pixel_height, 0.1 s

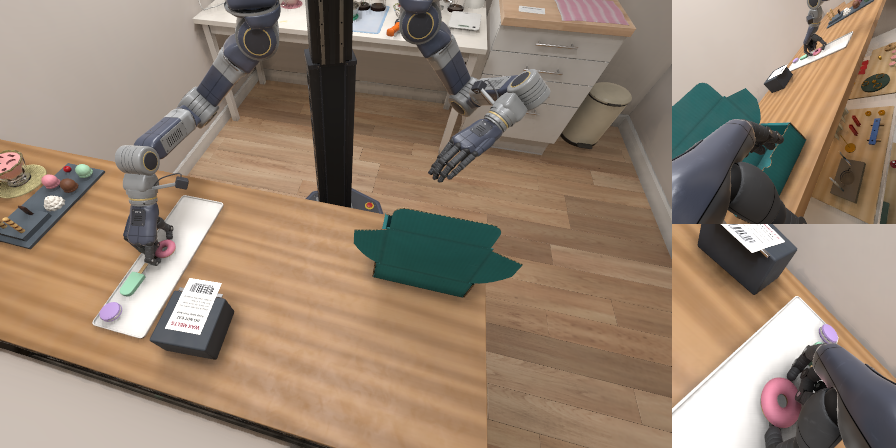R -459 705 436, 0 100 0, -9 0 -100, 38, tips 15 11 113, 15 83 114, 6 44 74, -10 41 66, -21 39 60. L 282 577 596, -23 96 -14, 82 27 50, 96, tips 15 12 123, 21 -106 124, 4 -106 125, -13 -107 122, -28 -104 102. Base. Camera 712, -1 81 59, 100 1 0

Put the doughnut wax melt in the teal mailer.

R164249006500500500497t500503496i500496494m500499500r499500500l500500499 L448167135500500500500 B500500500
